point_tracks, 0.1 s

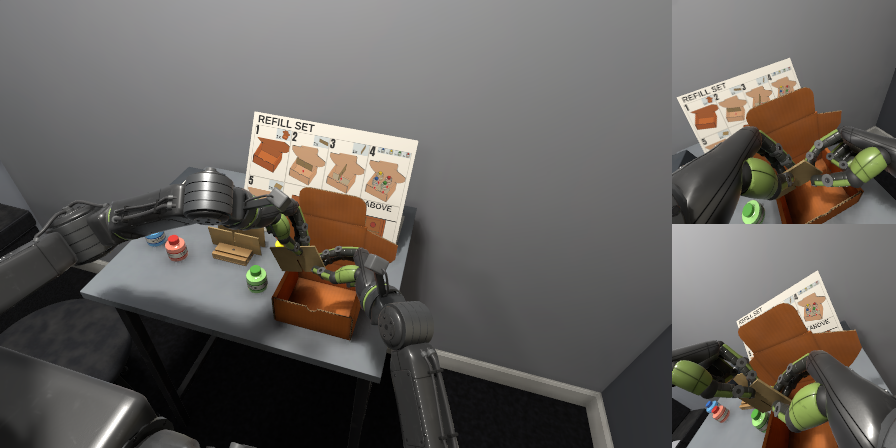R -28 78 740, -86 1 50, 40 -59 70, 9, tips 15 34 124, 24 57 125, 7 58 125, -10 43 56, -22 42 51. L -69 43 731, 34 76 56, -33 65 -69, 0, tips 15 -41 124, 24 -53 126, 6 -54 125, -9 -40 59, -21 -40 53. Base. Camera 1506, 3 -76 -65
0: (378.4, 266.9, 0.679)
1: (317.0, 269.1, 0.730)
2: (323.4, 259.2, 0.750)
3: (0.015, 0.034, 0.124)
4: (0.024, 0.057, 0.125)
5: (0.007, 0.058, 0.125)
6: (-0.010, 0.043, 0.056)
7: (-0.022, 0.042, 0.051)
10: (271.1, 194.7, 0.664)
11: (296.4, 249.6, 0.724)
12: (300.6, 242.3, 0.738)
13: (0.015, -0.041, 0.124)
14: (0.024, -0.053, 0.126)
15: (0.006, -0.054, 0.125)
16: (-0.009, -0.040, 0.059)
17: (-0.021, -0.040, 0.053)
base: (0.000, 0.000, 0.000)

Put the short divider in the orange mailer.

0: (378.3, 266.9, 0.679)
1: (316.1, 270.4, 0.727)
2: (324.2, 258.0, 0.752)
3: (0.015, 0.032, 0.124)
4: (0.024, 0.062, 0.125)
5: (0.006, 0.062, 0.125)
6: (-0.010, 0.041, 0.063)
7: (-0.021, 0.040, 0.057)
10: (271.1, 194.7, 0.664)
11: (296.3, 249.6, 0.724)
12: (300.5, 242.2, 0.738)
13: (0.017, -0.059, 0.117)
14: (0.022, -0.043, 0.122)
15: (0.005, -0.048, 0.122)
16: (-0.010, -0.041, 0.057)
17: (-0.021, -0.041, 0.052)
